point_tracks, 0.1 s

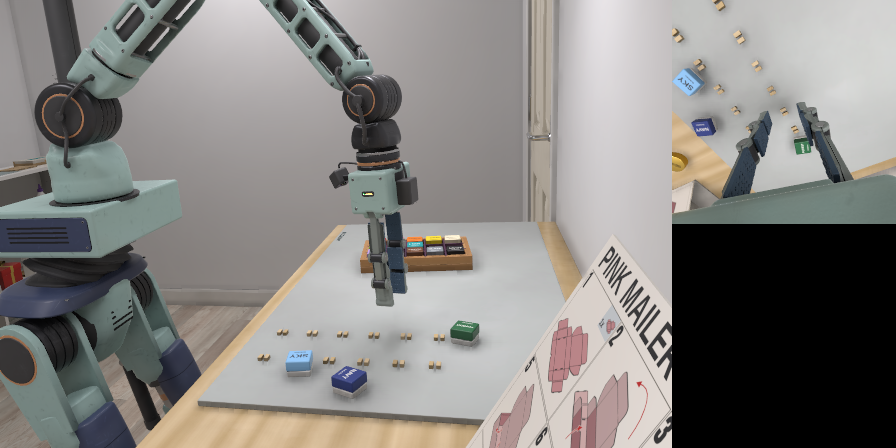R 84 94 876, 12 97 22, 46 -25 85, 44. Base. Camera 401, -8 -97 -24
0: (382.4, 207.8, 0.850)
1: (382.0, 291.9, 0.849)
2: (397.8, 277.7, 0.903)
base: (0.000, 0.000, 0.000)

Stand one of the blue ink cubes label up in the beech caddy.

0: (364.3, 218.6, 0.798)
1: (363.2, 308.2, 0.797)
2: (383.6, 292.5, 0.849)
